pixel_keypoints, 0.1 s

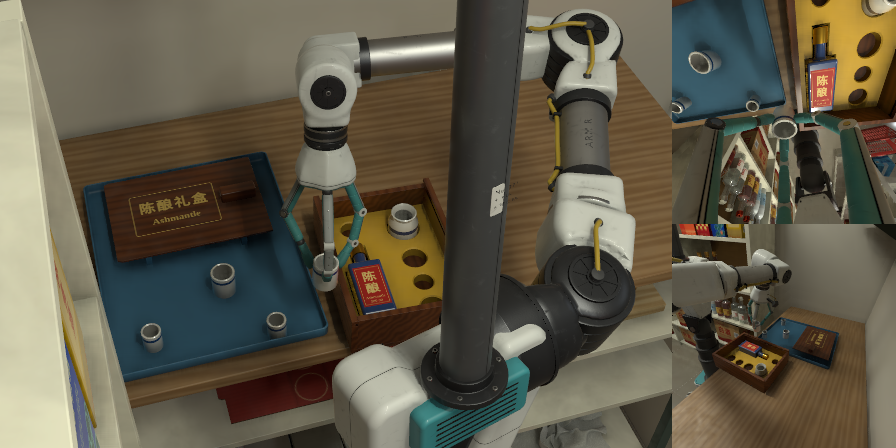R -16 61 1437, -1 86 52, 90 23 -36, 33, tips 0 -22 199, 20 12 199, -20 12 199. Base. Camera 1223, 0 -69 -73

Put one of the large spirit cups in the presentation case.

R503455500495557497520561505t500509497i487492496m510494497 B500500500
